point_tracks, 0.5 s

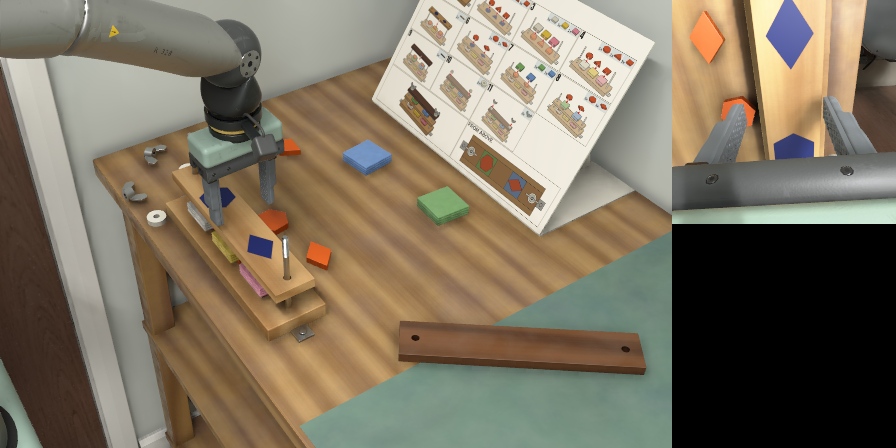R -123 -27 1177, 1 76 65, -82 37 -43, 66. Camera 1662, 0 -76 -65
0: (233.9, 126.9, 1.099)
1: (269.2, 190.9, 1.195)
2: (212.2, 214.9, 1.158)

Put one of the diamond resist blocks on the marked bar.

0: (294.9, 118.5, 1.113)
1: (315.1, 182.0, 1.211)
2: (280.4, 206.0, 1.173)
